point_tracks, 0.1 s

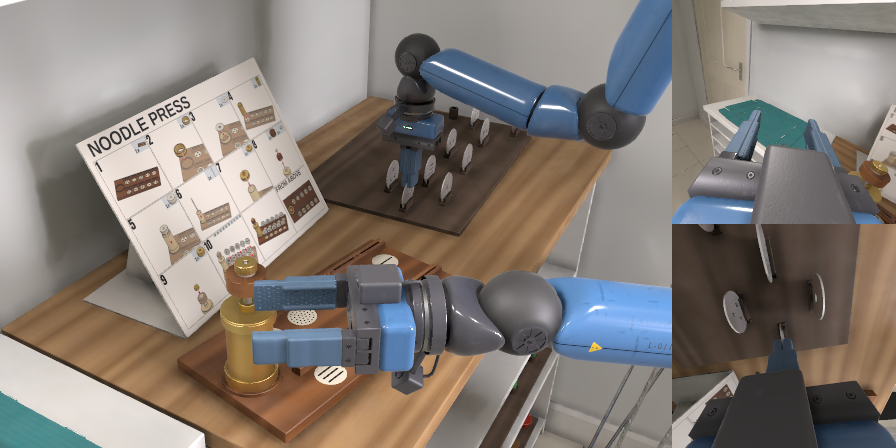R 132 -81 1347, -1 86 50, 89 23 -38, 1. L -60 84 655, -100 2 -7, -7 -50 86, 64. Base. Camera 670, 1 -86 -50
0: (412.9, 114.7, 1.287)
1: (403.3, 176.3, 1.351)
2: (414.1, 178.7, 1.343)
10: (402.8, 315.1, 0.663)
11: (266.5, 291.6, 0.691)
12: (265.6, 350.3, 0.619)
base: (0.000, 0.000, 0.000)

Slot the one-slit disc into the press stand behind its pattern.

0: (413.4, 111.6, 1.284)
1: (403.9, 173.5, 1.348)
2: (414.5, 175.8, 1.340)
10: (403.0, 315.1, 0.663)
11: (266.7, 291.5, 0.691)
12: (265.9, 350.3, 0.619)
